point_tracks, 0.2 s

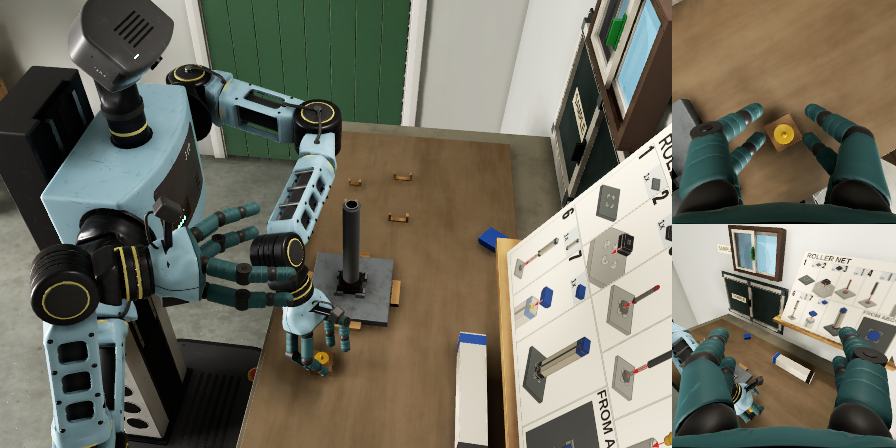R -85 34 737, 91 -13 39, 39 56 -73, 112, tips 19 -66 131, 19 66 131, -19 66 131, -19 -66 131. L -17 228 1081, 34 82 46, -61 57 -55, 43, tips 18 30 131, 19 -30 131, -19 -30 131, -19 30 131. Base. Camera 993, -1 -70 -71
0: (161.1, 267.6, 0.691)
1: (248.1, 220.4, 0.785)
2: (282.1, 286.8, 0.689)
3: (0.019, -0.066, 0.131)
4: (0.019, 0.066, 0.131)
5: (-0.019, 0.066, 0.131)
6: (-0.019, -0.066, 0.131)
10: (300.1, 301.1, 1.026)
11: (313.9, 365.7, 1.064)
12: (336.3, 341.1, 1.099)
13: (0.018, 0.030, 0.131)
14: (0.019, -0.030, 0.131)
15: (-0.019, -0.030, 0.131)
16: (-0.019, 0.030, 0.131)
base: (0.000, 0.000, 0.000)

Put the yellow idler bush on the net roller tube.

0: (160.9, 267.5, 0.691)
1: (248.0, 220.3, 0.785)
2: (281.9, 286.5, 0.689)
10: (302.3, 305.5, 1.031)
11: (315.9, 369.9, 1.069)
12: (338.4, 345.0, 1.104)
13: (0.018, 0.029, 0.131)
14: (0.019, -0.031, 0.131)
